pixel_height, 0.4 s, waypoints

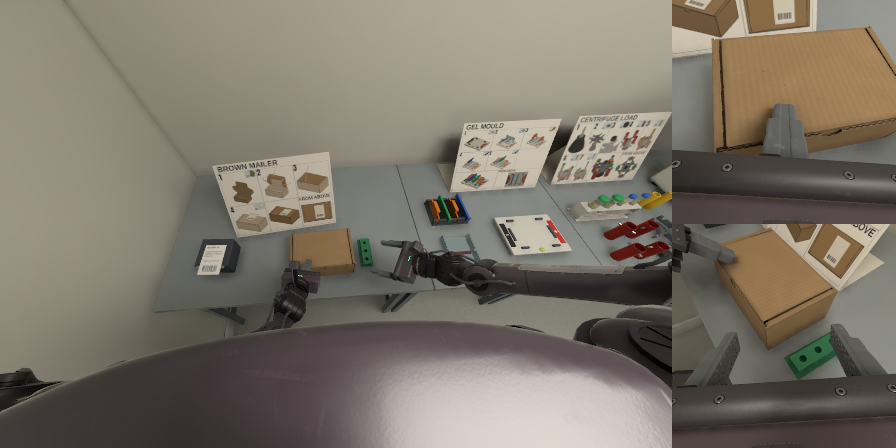R 138 656 287, -73 55 41, 41 -12 90, 88. L -96 724 293, 12 57 81, 99 0 -14, 0. Base. Camera 829, 0 85 53, 100 0 0

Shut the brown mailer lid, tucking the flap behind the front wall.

R395279144480555494503 L308263094500500500502 B500500500
